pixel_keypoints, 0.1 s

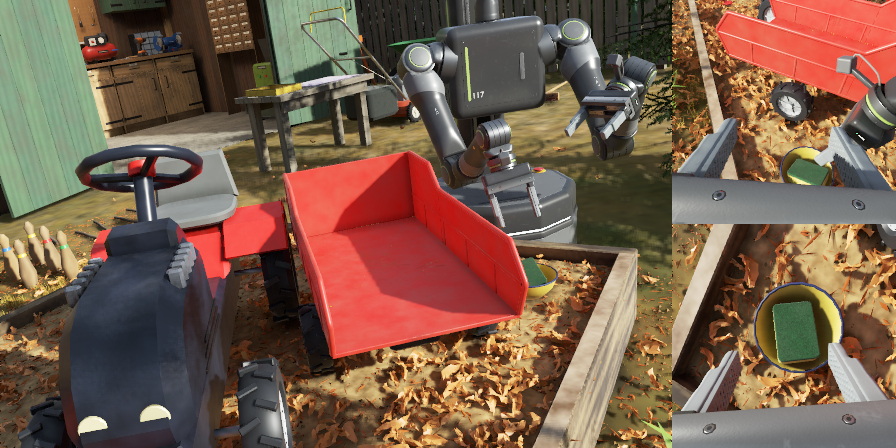R 441 -17 1408, 30 96 0, -95 29 11, 76. L 566 -209 1314, -67 69 -27, -53 -20 82, 80. Camera 687, -15 -94 -32

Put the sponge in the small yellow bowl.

done
